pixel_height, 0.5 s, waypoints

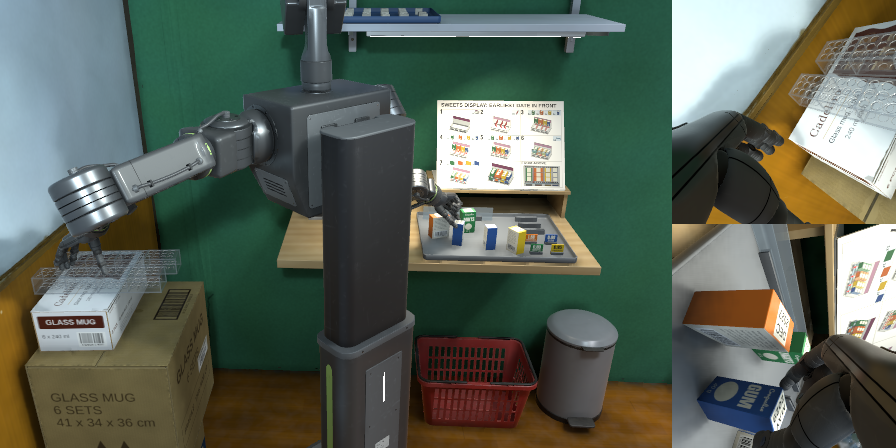R 360 725 1680, 63 74 -23, 35 0 94, 27, tips 13 12 105, 13 66 106, 5 37 63, -8 34 56, -18 33 51. L -555 621 1194, 0 100 0, 92 0 -40, 81, tips 13 10 103, 18 -89 104, 3 -90 105, -11 -90 102, -24 -88 86. Base. Camera 802, 0 40 92, 100 0 0

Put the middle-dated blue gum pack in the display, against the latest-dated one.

R455222071500500500498t500503500i500496500m500500500r500500500l501500499 L086266181500500500500 B500500500
